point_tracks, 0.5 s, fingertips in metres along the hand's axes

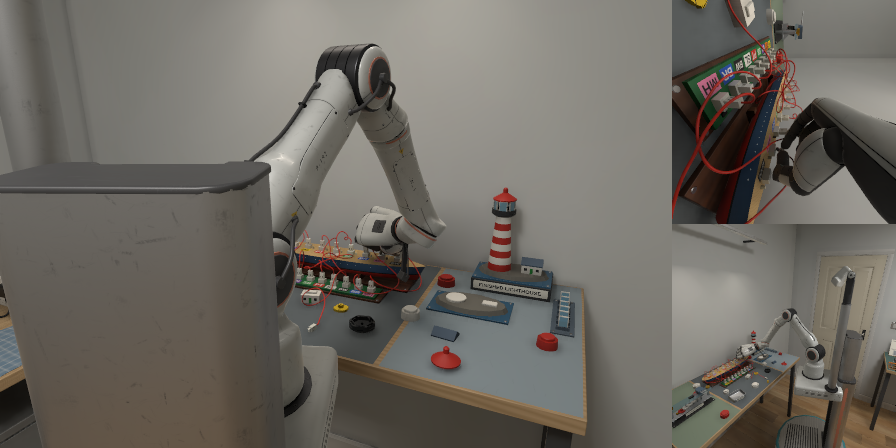R 130 71 1318, 26 32 91, -90 -26 34, 0, tips 25 52 155, 26 80 158, 10 61 93, -14 58 84, -30 58 75. Base. Camera 534, -2 -96 -29
0: (373.6, 235.6, 1.209)
1: (384.6, 249.1, 1.315)
2: (378.0, 247.1, 1.322)
3 thumb: (0.025, 0.052, 0.155)
4 index: (0.026, 0.080, 0.158)
5 middle: (0.010, 0.061, 0.093)
6 ring: (-0.014, 0.058, 0.084)
7 little: (-0.030, 0.058, 0.075)
base: (0.000, 0.000, 0.000)

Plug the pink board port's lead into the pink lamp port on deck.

0: (374.8, 228.1, 1.201)
1: (385.8, 242.3, 1.307)
2: (379.1, 240.3, 1.314)
3 thumb: (0.025, 0.058, 0.153)
4 index: (0.027, 0.074, 0.155)
5 middle: (0.010, 0.064, 0.091)
6 ring: (-0.015, 0.060, 0.080)
7 little: (-0.030, 0.059, 0.074)
